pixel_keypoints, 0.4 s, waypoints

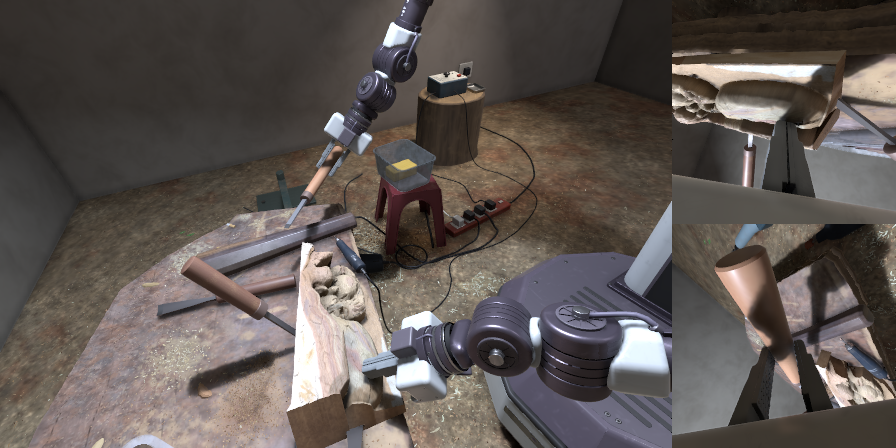R -31 -134 884, -55 75 37, 83 55 10, 26. L 44 233 550, -68 44 59, -23 63 -74, 0. Camera 588, -11 -77 -63

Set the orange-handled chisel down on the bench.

R504369502478425513482432503 L588698511526731511528713511
